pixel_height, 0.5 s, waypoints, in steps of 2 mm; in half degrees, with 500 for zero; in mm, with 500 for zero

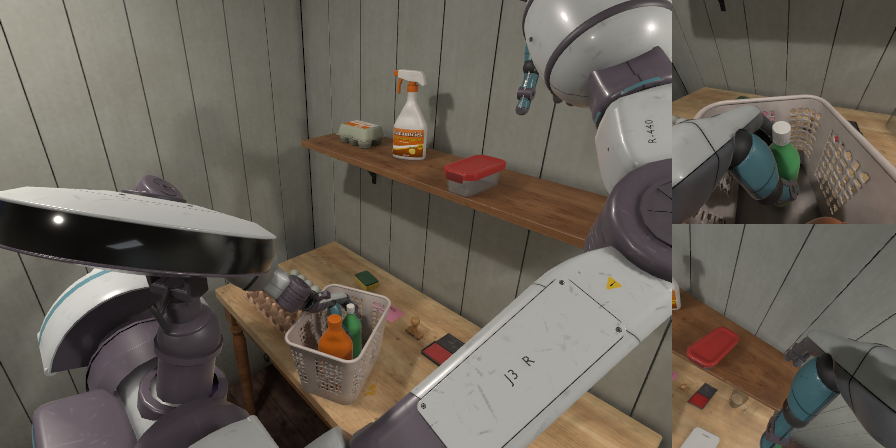R 376 149 781, 0 100 0, 79 0 62, 119, tips 21 -14 152, 30 130 154, 6 130 155. L 27 884 1028, 49 85 -20, -37 -1 -93, 54, tips 22 -20 153, 29 -93 154, 5 -95 154. Camera 1781, -1 45 89, 100 3 0

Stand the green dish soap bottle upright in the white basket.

R543099816 L351327449500500500513t499508500i500492500m500492500
